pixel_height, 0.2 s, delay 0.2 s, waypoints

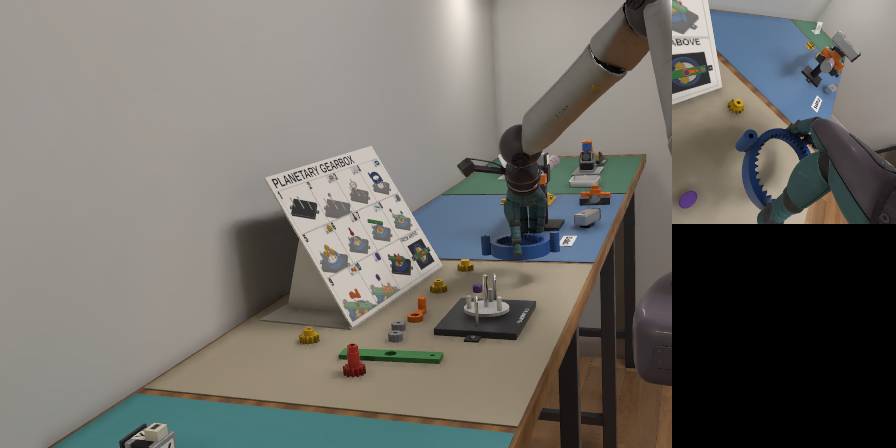R 327 393 1609, 0 100 0, 23 0 97, 96, tips 14 -16 121, 21 110 122, 4 107 125, -13 103 122, -28 102 104. Camera 467, -2 20 98, 100 8 0

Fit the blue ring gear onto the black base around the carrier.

R506237108500444500498t500512502i499490503m501493501r500497501l500501500
